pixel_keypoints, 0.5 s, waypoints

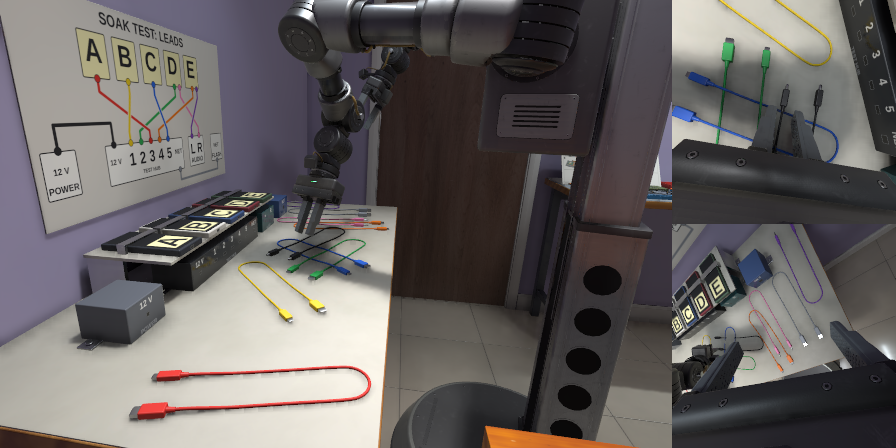R 80 -325 1188, -49 86 15, 38 5 92, 110. L -70 11 864, -31 94 -14, -82 -18 55, 20. Base. Camera 321, 2 -96 -29

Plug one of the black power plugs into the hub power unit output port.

R544292500 L476464491454535490467540490 B500500500
